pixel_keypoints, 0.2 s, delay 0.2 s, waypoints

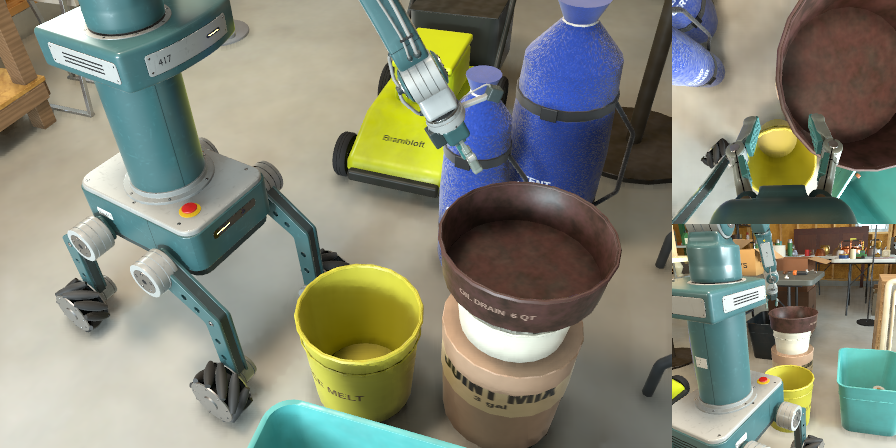R 248 -116 1149, 52 64 56, 20 55 -81, 46. Base. Camera 1305, -7 -74 -67

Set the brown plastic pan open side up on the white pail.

R599320489621380490635405489 B500500500
